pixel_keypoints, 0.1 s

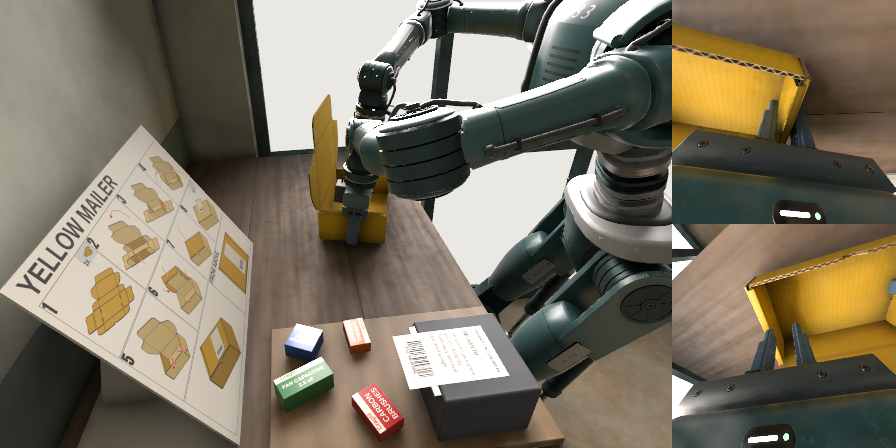R 64 -130 957, -9 83 55, -18 53 -83, 24. L 35 22 830, -9 84 54, -16 52 -84, 17. Base. Camera 1296, -3 -85 -53

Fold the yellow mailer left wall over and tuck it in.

R533350511528417512525430506 L523433499515521496517503503 B500500500
